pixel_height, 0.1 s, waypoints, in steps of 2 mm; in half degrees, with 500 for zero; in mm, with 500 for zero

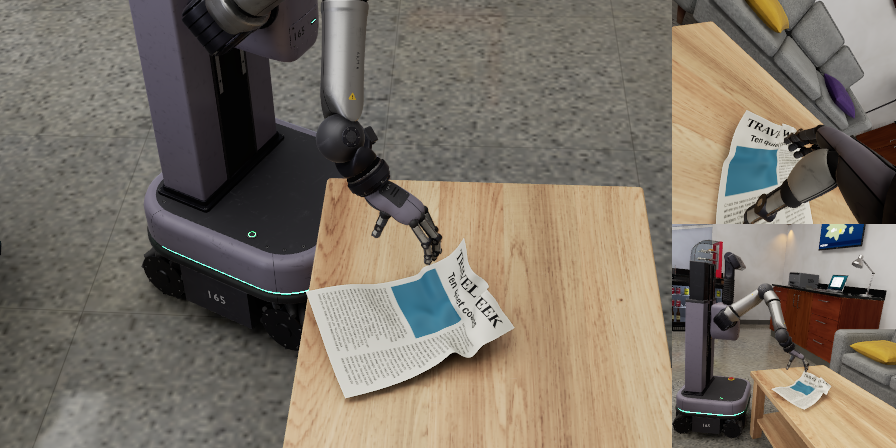R 53 1157 1244, 0 100 0, 89 0 -45, 81, tips 13 -11 103, 17 89 104, 3 87 105, -10 84 104. Camera 1699, -3 67 74, 100 5 0

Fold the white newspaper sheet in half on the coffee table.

R405240271t500505500i500493501m500495500r500499499
